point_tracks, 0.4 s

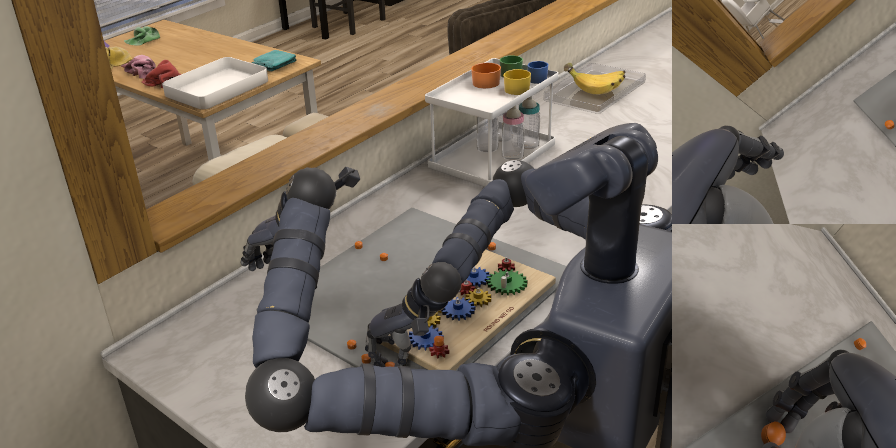R 105 271 1624, 9 85 52, -95 -7 29, 15, tips 15 30 124, 24 60 126, 7 59 126, -10 41 66, -21 39 59. L -83 79 1406, 9 85 52, 72 31 -63, 96, tips 15 12 123, 21 -106 124, 4 -106 125, -13 -107 122, -28 -104 102. Base. Camera 1109, -10 -85 -52
0: (384.7, 313.0, 1.561)
1: (397.2, 362.7, 1.619)
2: (379.9, 360.5, 1.629)
3: (0.015, 0.030, 0.124)
4: (0.024, 0.060, 0.126)
5: (0.007, 0.059, 0.126)
6: (-0.010, 0.041, 0.066)
7: (-0.021, 0.039, 0.059)
10: (276.9, 209.0, 1.343)
11: (310.1, 281.6, 1.370)
12: (263.6, 258.2, 1.442)
13: (0.015, 0.012, 0.123)
14: (0.021, -0.106, 0.124)
15: (0.004, -0.106, 0.125)
16: (-0.013, -0.107, 0.122)
17: (-0.028, -0.104, 0.102)
base: (0.000, 0.000, 0.000)

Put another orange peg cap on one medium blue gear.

0: (384.7, 313.3, 1.562)
1: (393.5, 362.5, 1.621)
2: (383.6, 361.2, 1.627)
3: (0.016, 0.037, 0.123)
4: (0.023, 0.056, 0.125)
5: (0.006, 0.054, 0.125)
6: (-0.010, 0.041, 0.065)
10: (277.0, 208.9, 1.343)
11: (310.2, 281.6, 1.370)
12: (263.6, 258.1, 1.442)
